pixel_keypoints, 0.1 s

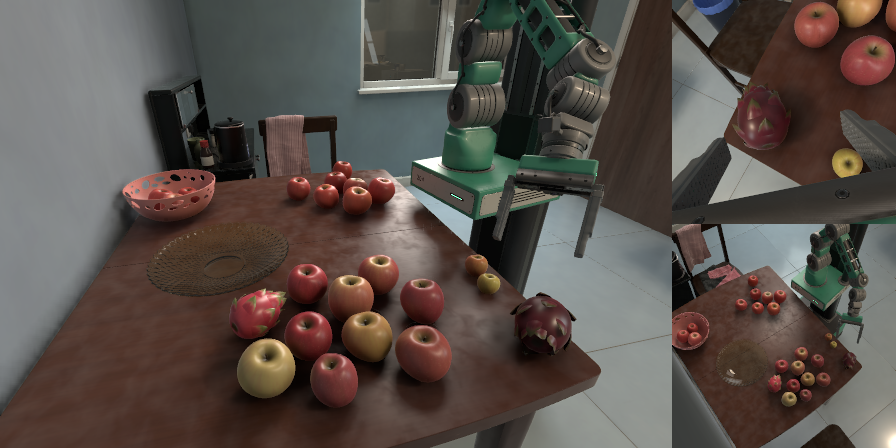R 337 28 576, -34 93 -13, -78 -20 60, 110. Camera 440, -2 -89 -46

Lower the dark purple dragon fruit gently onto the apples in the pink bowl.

R718449496755561493665540482
